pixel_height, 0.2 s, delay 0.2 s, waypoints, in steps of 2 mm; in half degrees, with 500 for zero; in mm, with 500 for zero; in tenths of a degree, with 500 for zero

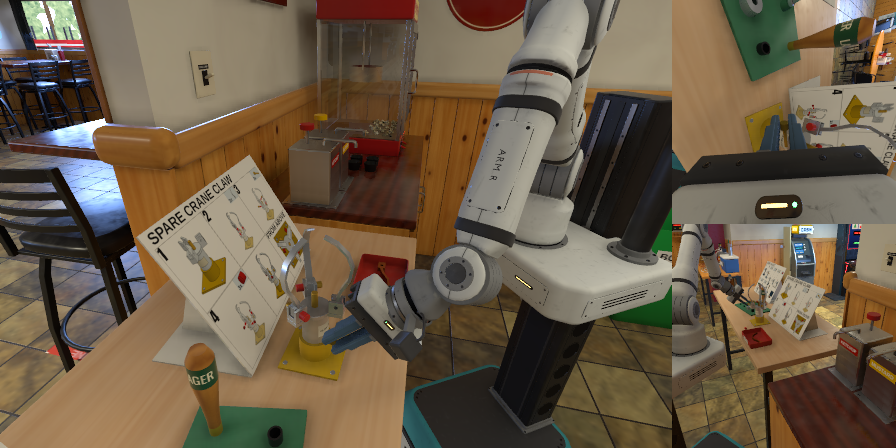R 4 407 393, -72 67 17, -66 -74 16, 11. Base. Camera 1423, 1 46 89, 100 -1 0

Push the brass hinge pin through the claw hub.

R331327514504501514489 B500500500
